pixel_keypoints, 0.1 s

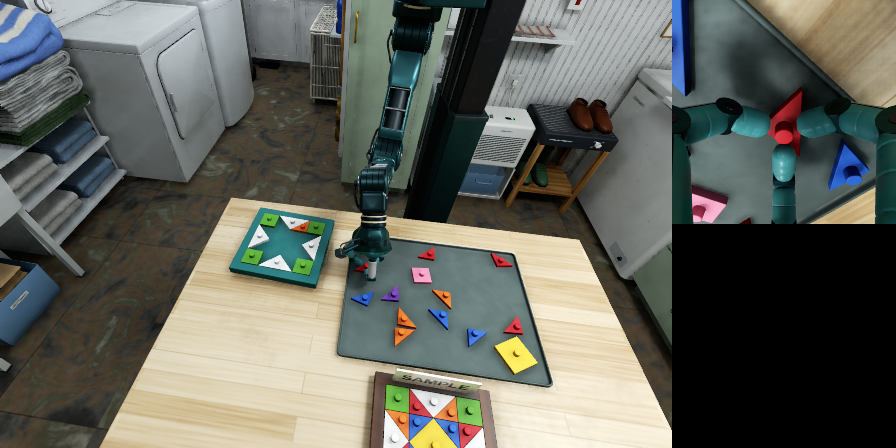R 81 116 883, -4 69 73, -5 -73 68, 23, tips 0 -20 136, 17 10 136, -17 10 137. Base. Camera 732, 4 -69 -73

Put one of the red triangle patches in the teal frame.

R535520500530572504529556497t500505501i496498501m505497500 B500500500
